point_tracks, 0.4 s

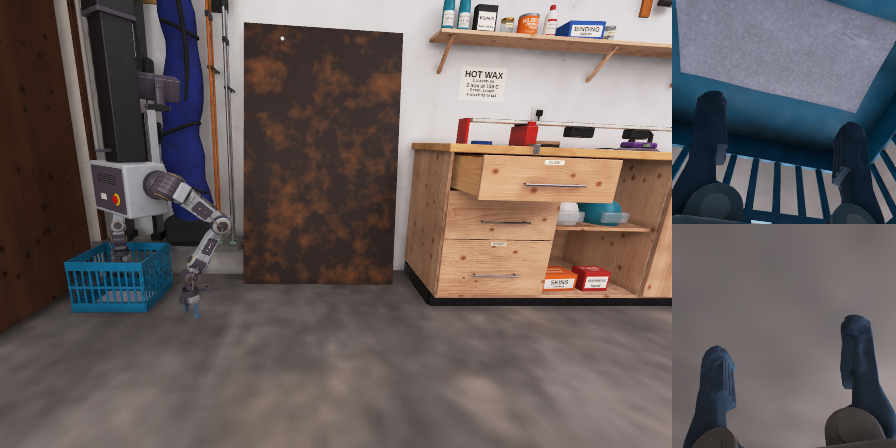R -659 405 1477, -4 97 24, 83 17 -53, 72. L -1153 256 1757, -4 97 25, 100 2 7, 72. Base. Camera 883, 4 -97 -24
0: (188.8, 287.6, 1.447)
1: (184.7, 308.7, 1.501)
2: (196.8, 315.0, 1.452)
10: (120.0, 249.1, 1.728)
11: (131.6, 270.2, 1.761)
12: (113.9, 270.0, 1.754)
base: (0.000, 0.000, 0.000)

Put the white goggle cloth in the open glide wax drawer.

0: (188.7, 287.6, 1.447)
1: (184.7, 308.8, 1.501)
2: (196.8, 315.0, 1.452)
10: (122.1, 262.9, 1.751)
11: (133.5, 283.4, 1.784)
12: (116.1, 283.3, 1.778)
